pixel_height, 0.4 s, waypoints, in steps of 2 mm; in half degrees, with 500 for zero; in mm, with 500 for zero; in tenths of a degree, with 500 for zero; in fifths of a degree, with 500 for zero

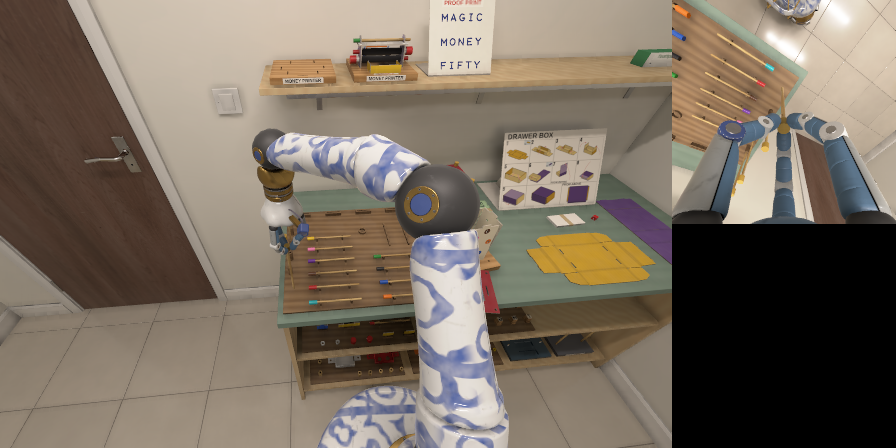R -120 517 476, -1 100 -5, -99 -1 -12, 10, tips 0 -13 147, 11 6 147, -12 6 146. Base. Head -2 43. Camera 1563, 0 68 73, 100 0 0

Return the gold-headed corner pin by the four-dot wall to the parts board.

R286244523500500500490t501509495i490491494m506495497 B539492500 E500500
